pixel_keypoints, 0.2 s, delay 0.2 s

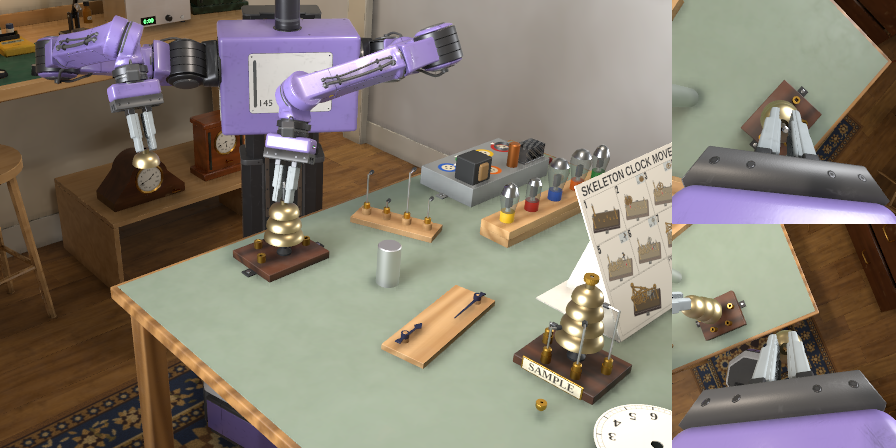R -376 -156 1663, 19 98 8, -88 21 -43, 15. L -107 -56 1711, -15 99 4, -96 -16 24, 15. Base. Camera 917, 3 -88 -47

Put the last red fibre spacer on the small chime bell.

R297291500316379498305382502 L457368500435453502461459499 B500500500
